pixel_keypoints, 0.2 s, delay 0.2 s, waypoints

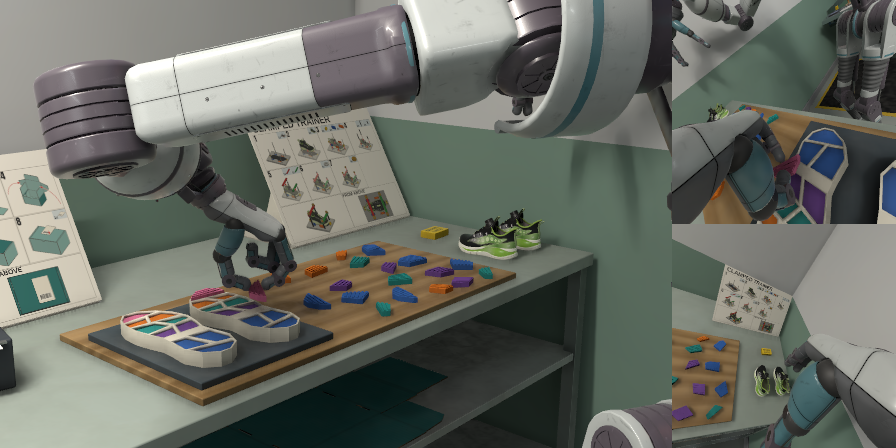R 388 -216 1726, 0 97 24, -31 -23 92, 119, tips 21 -14 152, 30 130 154, 6 130 155. L -130 107 1490, 0 97 25, -97 6 -24, 7, tips 24 -38 133, 26 -75 136, 9 -55 79. Base. Camera 539, 0 -97 -24

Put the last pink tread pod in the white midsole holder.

R705234500 L343497478340603482351605474t500494497i501506498m500500500 B500500500
